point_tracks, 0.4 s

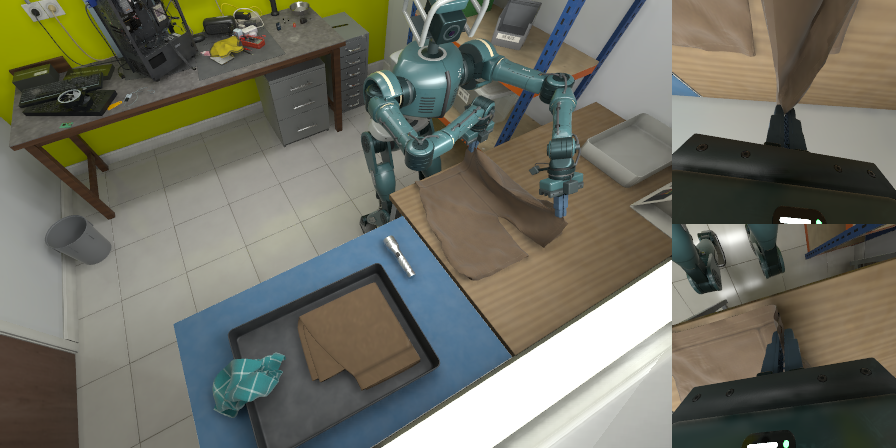R 540 -301 1239, 22 45 86, 87 -49 3, 4. L 717 -36 1001, 25 90 37, 95 -30 7, 3. Base. Camera 1021, -4 -54 -84
0: (476.9, 125.0, 1.135)
1: (469.1, 148.4, 1.239)
2: (474.4, 145.4, 1.239)
10: (560.0, 176.0, 0.957)
11: (562.8, 210.6, 1.002)
12: (556.3, 212.8, 1.000)
base: (0.000, 0.000, 0.000)

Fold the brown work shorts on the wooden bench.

0: (476.7, 125.1, 1.135)
1: (469.5, 148.1, 1.239)
2: (473.8, 145.7, 1.239)
10: (559.8, 176.0, 0.956)
11: (562.3, 210.8, 1.001)
12: (556.5, 212.7, 1.000)
base: (0.000, -0.055, 0.000)
